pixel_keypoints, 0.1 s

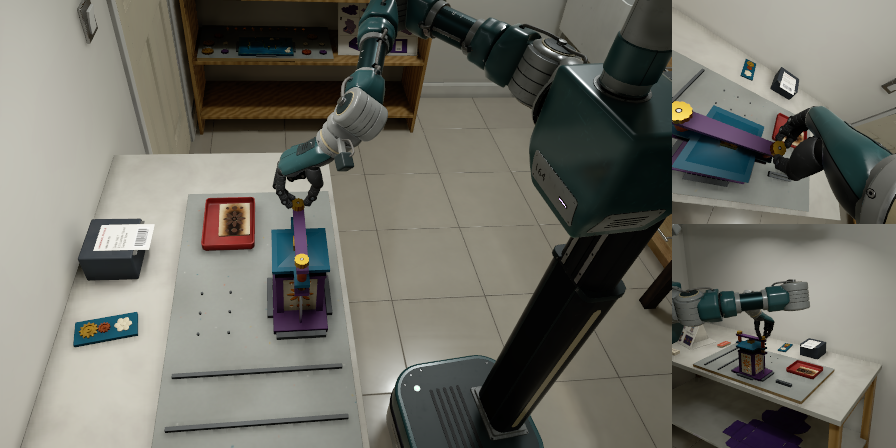R -73 -46 995, -5 71 70, -100 -9 2, 17, tips 14 30 123, 24 63 125, 6 61 124, -10 43 56, -22 42 50. Base. Camera 916, 6 -70 -71

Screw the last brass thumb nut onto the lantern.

R462391496466468493456461501t504516495i499492498m500495498r500500500l500500500 B500500500
